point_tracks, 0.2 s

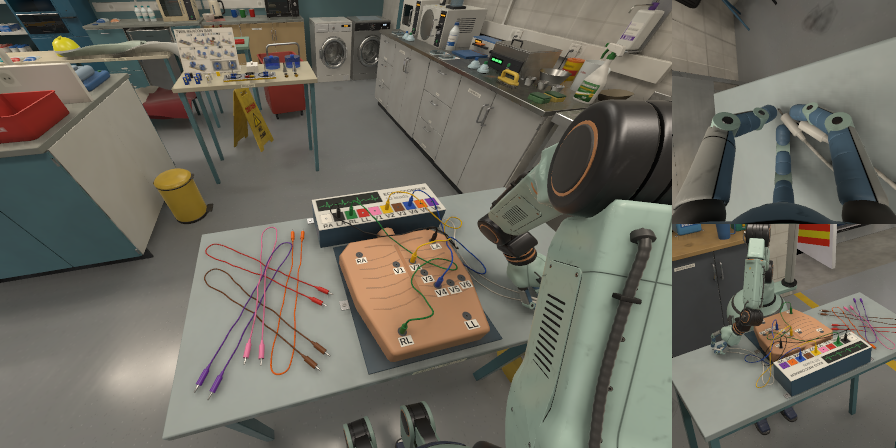R 517 189 610, 60 76 25, -61 23 76, 18, tips 0 -18 147, 15 7 146, -15 7 146. Base. Head -13 46. Camera 587, 0 -70 -72
0: (526.4, 265.3, 0.580)
1: (556.6, 300.5, 0.595)
2: (536.9, 300.5, 0.624)
3: (0.000, -0.018, 0.147)
4: (0.015, 0.007, 0.146)
5: (-0.015, 0.007, 0.146)
base: (0.000, 0.000, 0.000)
head: (-0.225, 0.799)

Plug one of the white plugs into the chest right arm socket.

0: (522.4, 264.0, 0.583)
1: (553.4, 299.0, 0.598)
2: (532.0, 299.0, 0.630)
4: (0.016, 0.011, 0.147)
5: (-0.016, 0.012, 0.147)
head: (-0.223, 0.799)
